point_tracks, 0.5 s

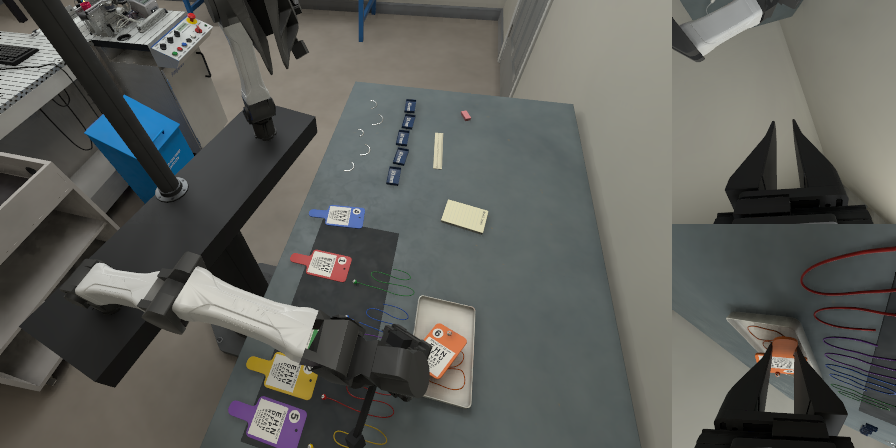R 141 290 617, 68 22 70, -64 -28 71, 25. L -76 -208 427, 14 90 -42, 94 -25 -21, 19. Camera 1517, -6 -58 -81
0: (372.2, 387.3, 0.532)
1: (420.8, 386.6, 0.601)
2: (401.4, 371.8, 0.632)
10: (270.4, 3.9, 0.478)
11: (290.0, 56.0, 0.423)
12: (262.5, 66.7, 0.431)

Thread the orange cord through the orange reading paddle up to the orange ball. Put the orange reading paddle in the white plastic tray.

0: (376.6, 388.2, 0.529)
1: (424.7, 384.8, 0.598)
2: (409.1, 374.2, 0.623)
10: (270.3, 4.1, 0.478)
11: (289.9, 56.0, 0.423)
12: (262.5, 66.7, 0.431)
